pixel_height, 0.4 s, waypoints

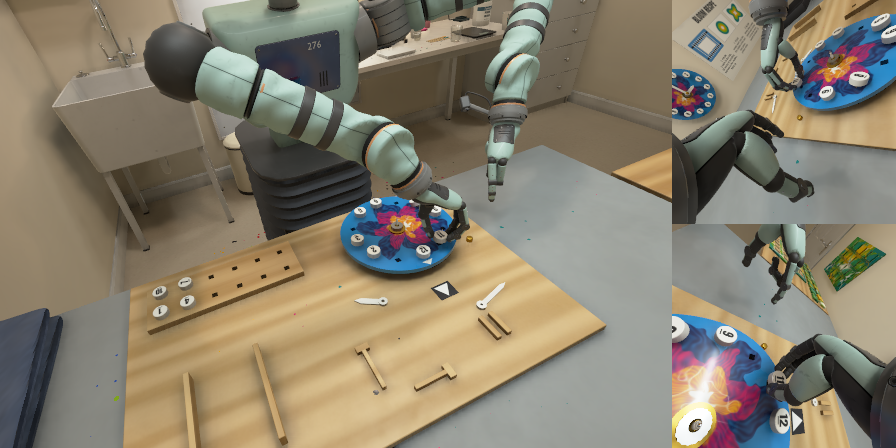R 141 418 478, 0 100 0, 99 0 -11, 17, tips 13 25 104, 18 53 105, 4 54 105. L 262 401 589, 0 100 0, 28 0 96, 48, tips 13 2 103, 12 -80 105, 5 -37 62. Base. Camera 480, -7 62 78, 99 10 0

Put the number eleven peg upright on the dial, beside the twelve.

R439232059500500500485t501509497i499495498m501496498 L490183079500500500499t500500500i500500500m500500500 B500500500
